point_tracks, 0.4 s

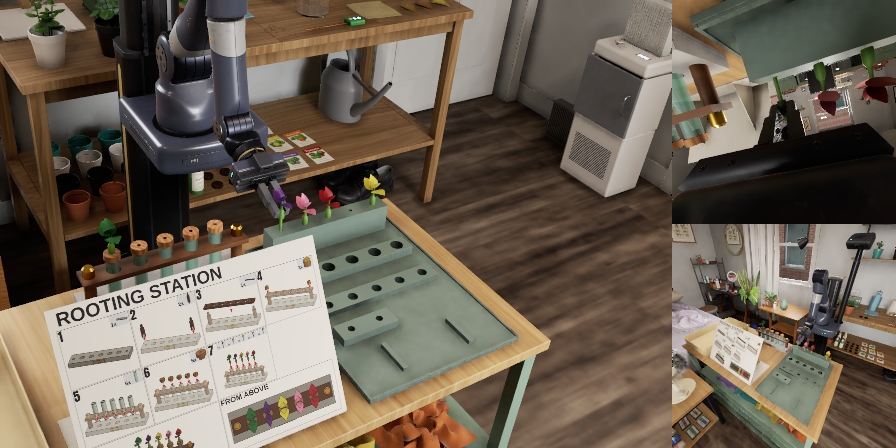R -112 -29 1591, 46 79 -40, 84 -25 48, 11. Base. Camera 1019, 8 -81 -58
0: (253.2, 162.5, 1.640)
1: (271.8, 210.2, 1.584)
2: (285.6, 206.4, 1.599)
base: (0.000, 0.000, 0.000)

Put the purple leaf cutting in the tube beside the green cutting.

0: (251.2, 120.5, 1.589)
1: (273.0, 167.7, 1.536)
2: (282.1, 165.4, 1.545)
